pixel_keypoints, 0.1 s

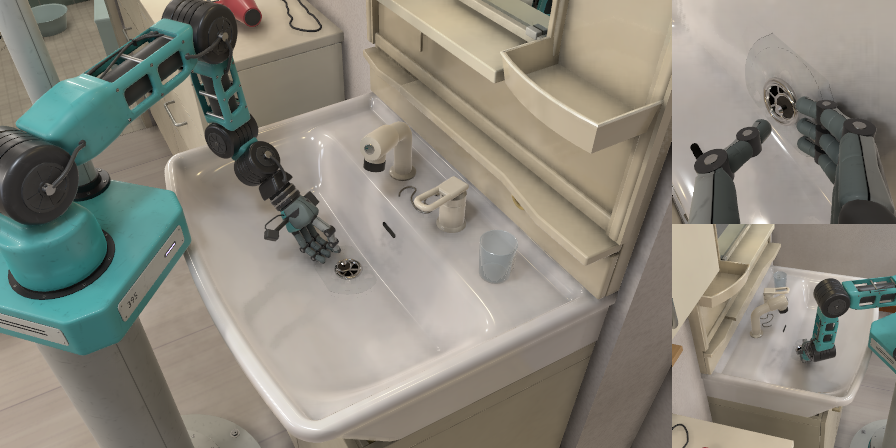R -13 52 1293, 64 76 15, -53 29 80, 21, tips 0 -18 122, 19 17 123, 0 17 123, -19 17 123. Camera 1590, -6 -74 -67

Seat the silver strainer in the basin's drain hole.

R447447489492510487480519491t500496500i500504500m500504500r500504500
